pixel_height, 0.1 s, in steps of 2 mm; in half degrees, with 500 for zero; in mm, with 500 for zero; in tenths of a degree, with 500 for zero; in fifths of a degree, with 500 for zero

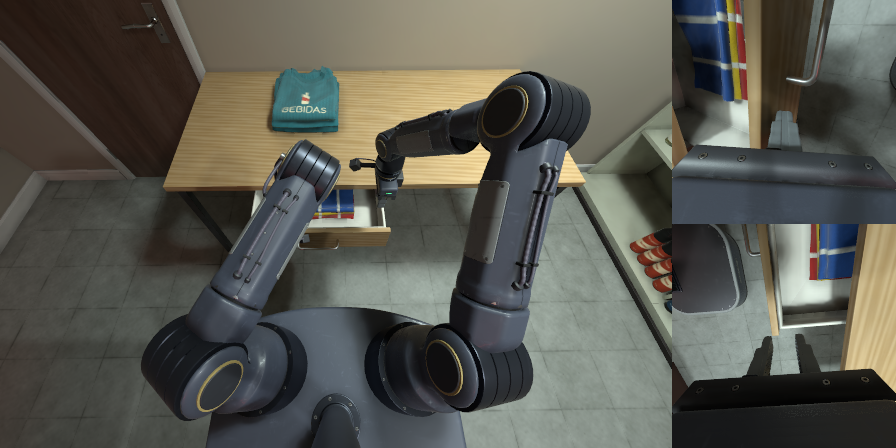R 134 680 474, 0 100 0, -1 0 100, 29. L -181 855 422, -1 89 46, 1 46 -89, 0. Base. Head 0 60. Camera 1593, 0 87 50, 100 0 0

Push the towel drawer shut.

R380198456 L284232369506500500500 B500500500 E500500
